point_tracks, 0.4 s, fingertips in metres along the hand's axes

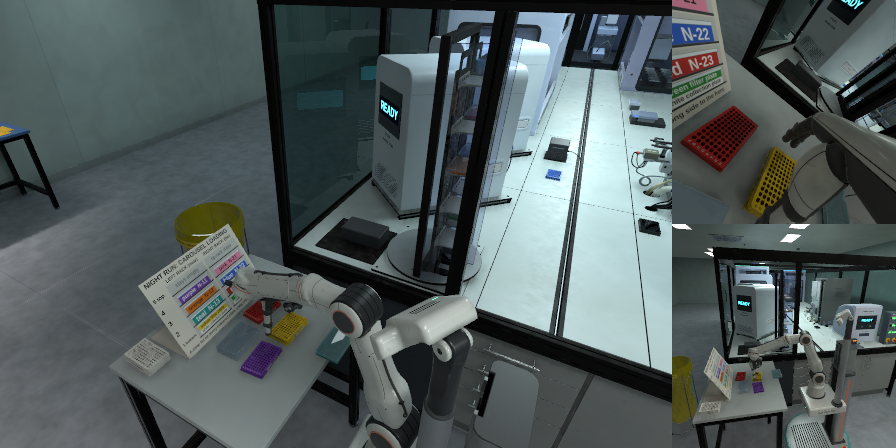R -191 330 1430, 7 86 51, 53 -46 71, 136, tips 22 -12 176, 34 145 178, 9 145 178, -14 57 94, -30 55 85. Base. Camera 1094, -1 -85 -53
0: (276.9, 289.2, 1.369)
1: (267.5, 329.3, 1.375)
2: (294.8, 302.0, 1.485)
3 thumb: (0.022, -0.012, 0.176)
4 index: (0.034, 0.145, 0.178)
5 middle: (0.009, 0.145, 0.178)
6 ring: (-0.014, 0.057, 0.094)
7 little: (-0.030, 0.055, 0.085)
base: (0.000, 0.000, 0.000)

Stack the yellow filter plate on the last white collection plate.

0: (276.7, 289.2, 1.370)
1: (267.1, 329.2, 1.376)
2: (294.4, 301.8, 1.487)
4 index: (0.034, 0.146, 0.178)
6 ring: (-0.014, 0.057, 0.093)
7 little: (-0.030, 0.056, 0.084)
